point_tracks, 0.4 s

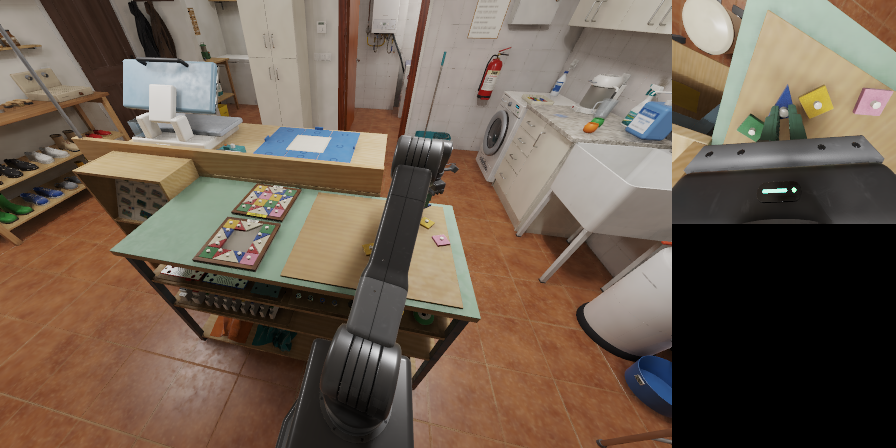R 365 -90 981, 0 74 67, 34 63 -69, 12. Base. Head 11 42. Camera 666, 0 -74 -67
0: (431.1, 176.0, 0.900)
1: (420.8, 199.1, 0.992)
2: (425.5, 203.5, 0.970)
base: (0.000, 0.000, 0.000)
head: (0.197, 0.732)

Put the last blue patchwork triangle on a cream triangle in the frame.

0: (405.5, 176.5, 0.886)
1: (398.2, 200.9, 0.972)
2: (401.3, 203.6, 0.959)
